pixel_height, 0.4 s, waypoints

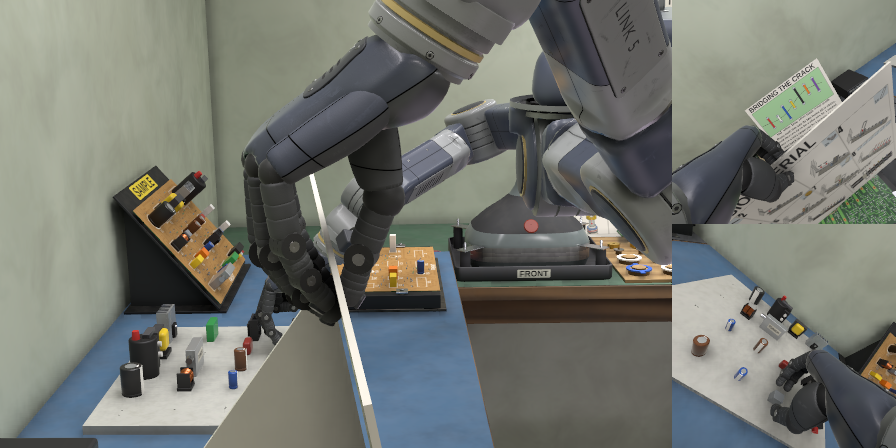R -82 491 1404, -5 100 1, -100 -5 7, 24, tips 15 27 125, 23 67 125, 7 67 125, -10 40 66, -21 39 59. L -5 154 520, 6 99 8, 100 -5 -7, 0, tips 15 -39 123, 21 -52 125, 4 -50 124, -13 -48 122, -28 -50 109. Base. Camera 531, -1 22 97, 100 3 0

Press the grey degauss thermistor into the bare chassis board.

R290338034500500500483t500509500i500491500m500491500r500500500l500500500 L334283377t502467482i498524486m501508495r501505498l500500500 B500500500
